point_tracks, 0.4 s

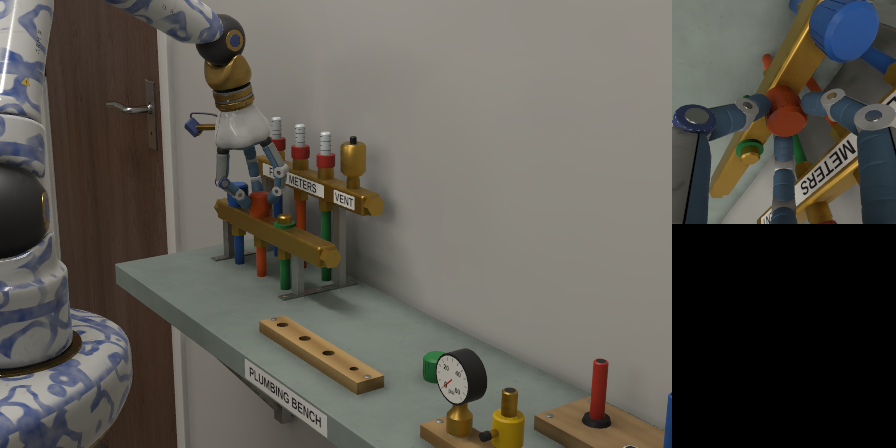R -124 -46 1620, 19 90 40, 82 -37 44, 32, tips 0 -21 146, 21 12 146, -23 13 146. Base. Camera 541, 0 -96 -28
0: (239.1, 122.1, 1.572)
1: (242.0, 199.7, 1.608)
2: (270.2, 188.0, 1.632)
3: (0.000, -0.021, 0.146)
4: (0.021, 0.012, 0.146)
5: (-0.023, 0.013, 0.146)
base: (0.000, 0.000, 0.000)

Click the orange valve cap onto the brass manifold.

0: (242.7, 106.7, 1.544)
1: (239.5, 188.5, 1.576)
2: (280.8, 172.4, 1.606)
3: (0.000, -0.035, 0.146)
4: (0.032, 0.018, 0.146)
5: (-0.033, 0.019, 0.146)
